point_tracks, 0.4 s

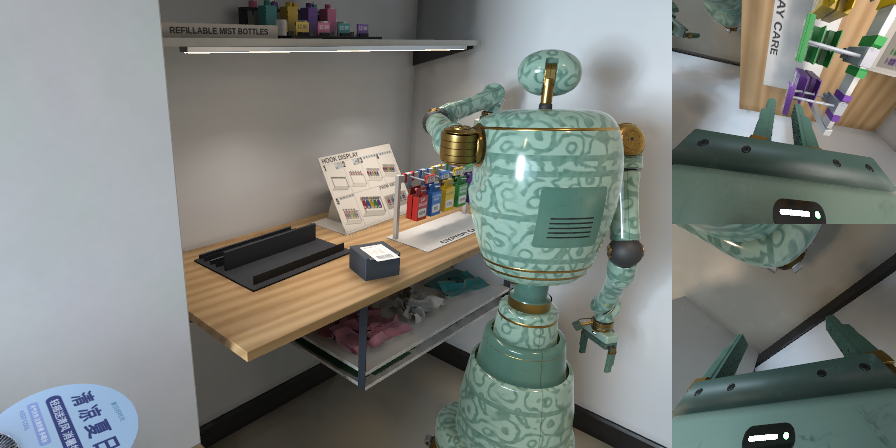R 891 465 1823, -1 94 33, -27 -32 91, 110. L 563 -267 1989, -3 94 35, -69 -28 67, 24. Base. Camera 1500, 1 -94 -33
0: (599.9, 327.3, 1.783)
1: (607.8, 368.7, 1.764)
2: (580.7, 347.9, 1.882)
10: (489.3, 119.8, 1.947)
11: (479.9, 150.8, 2.004)
12: (490.1, 152.9, 1.975)
base: (0.000, 0.000, 0.000)

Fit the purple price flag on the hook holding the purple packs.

0: (599.9, 327.3, 1.783)
1: (607.8, 368.7, 1.763)
2: (580.7, 347.9, 1.881)
10: (501.8, 105.6, 1.899)
11: (491.8, 137.8, 1.956)
12: (502.4, 139.8, 1.926)
